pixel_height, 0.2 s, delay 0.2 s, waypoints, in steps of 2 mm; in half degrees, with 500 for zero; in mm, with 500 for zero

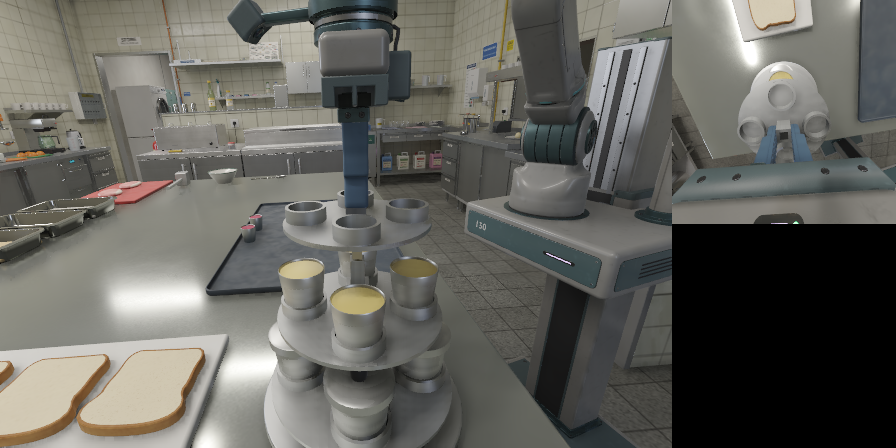R 16 72 296, -1 100 -1, 5 1 100, 19. Camera 1170, -2 33 94, 100 5 0

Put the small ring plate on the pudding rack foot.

R355198545500499500482
